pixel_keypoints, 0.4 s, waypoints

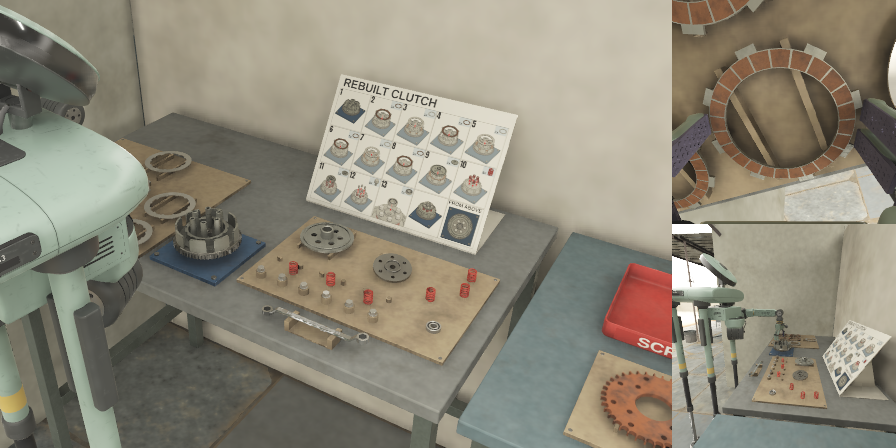R -563 -20 1594, -6 82 57, 59 48 -65, 120. Base. Camera 856, 3 -85 -53

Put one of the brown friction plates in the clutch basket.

R234414504232466503255507500
